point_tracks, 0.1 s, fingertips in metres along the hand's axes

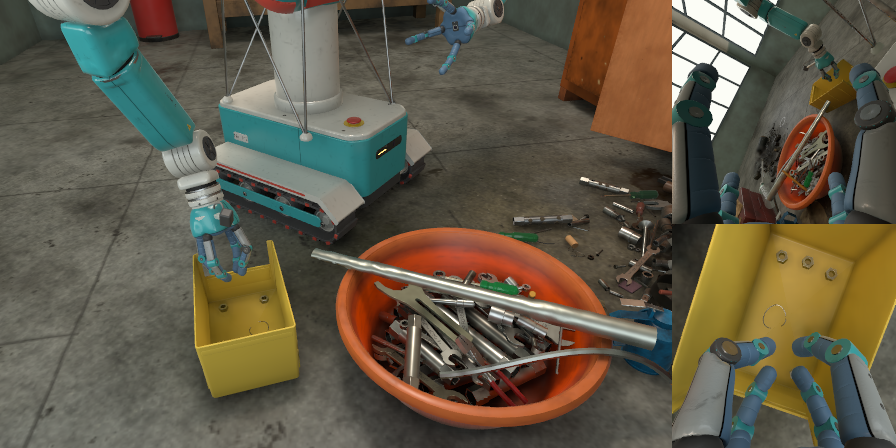R -185 83 824, 27 93 23, -94 20 29, 24, tips 0 -19 123, 19 0 123, 0 19 123, -19 0 123. L 218 -403 999, -65 50 -57, -71 -14 69, 126, tips 0 73 123, 73 0 123, 0 -73 123, -73 0 123. Camera 646, -3 -83 -56
0: (207.9, 205.9, 0.796)
1: (241.3, 267.8, 0.817)
2: (219.5, 271.9, 0.830)
3 thumb: (0.000, -0.019, 0.123)
4 index: (0.019, 0.000, 0.123)
5 middle: (0.000, 0.019, 0.123)
6 ring: (-0.019, 0.000, 0.123)
10: (464.4, 21.4, 1.067)
11: (408.8, 39.9, 1.049)
12: (467.5, 30.3, 0.948)
13 thumb: (0.000, 0.073, 0.123)
14 index: (0.073, 0.000, 0.123)
15 middle: (0.000, -0.073, 0.123)
16 ring: (-0.073, 0.000, 0.123)

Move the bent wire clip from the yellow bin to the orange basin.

0: (209.0, 213.7, 0.805)
1: (241.4, 275.1, 0.826)
2: (219.7, 278.9, 0.839)
6 ring: (-0.020, 0.000, 0.123)
10: (464.4, 21.3, 1.067)
11: (408.8, 39.9, 1.049)
12: (467.4, 30.3, 0.948)
